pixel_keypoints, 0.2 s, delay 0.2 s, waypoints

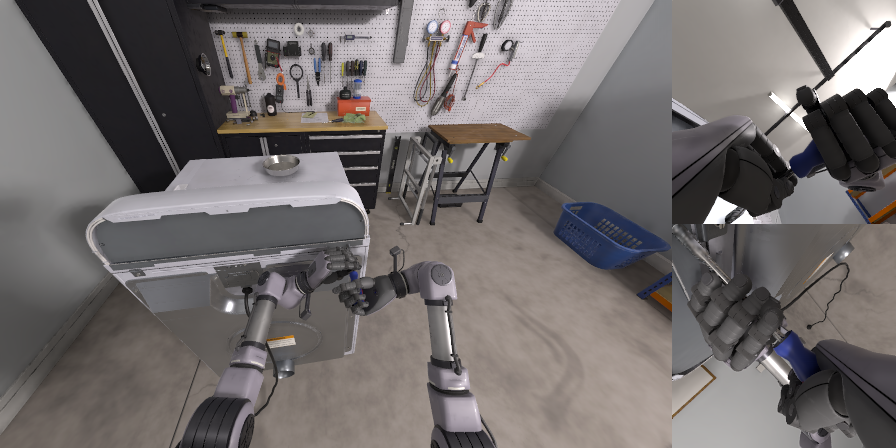R 1 152 523, -83 -19 -52, -50 66 56, 0, tips 19 62 109, 21 39 65, 5 38 67, -11 34 59, -27 37 53. L 55 117 614, 98 -10 16, -3 77 64, 0, tips 14 -46 122, 21 -50 125, 5 -45 123, -11 -48 122, -30 -56 109. Base. Head 0 40. Camera 1385, 0 -76 -64

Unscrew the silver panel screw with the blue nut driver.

R540586488497594522495600527t506520484i500503494m500505495r500506497l499502500 L472565496516562502516552493t507464477i498523487m500506495r500507497l500502500 B500500501
